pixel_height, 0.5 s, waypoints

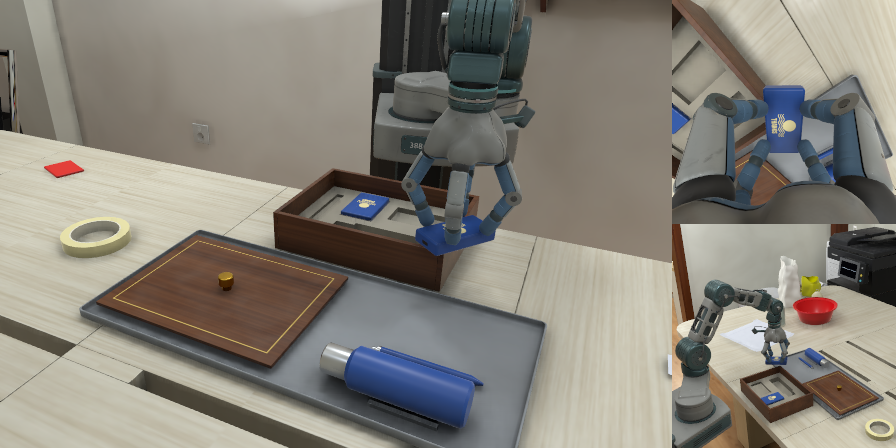R 170 347 678, 0 100 0, -31 0 -95, 62, tips 0 -40 157, 40 0 157, 0 41 157, -40 0 157. Base. Camera 465, 0 46 89, 100 -1 0

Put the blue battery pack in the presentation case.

R434188118500567500485t500513496i479500493m500479493r521500493 B500500500
